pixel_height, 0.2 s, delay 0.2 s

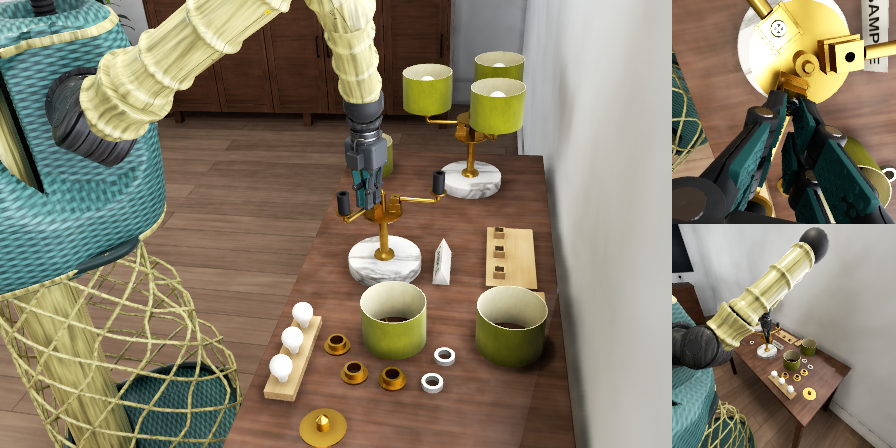R 21 716 1232, 0 100 0, 77 0 -63, 9. Base. Camera 937, -4 53 84, 100 7 0

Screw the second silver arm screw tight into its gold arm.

R365194221499598500491 B500500500
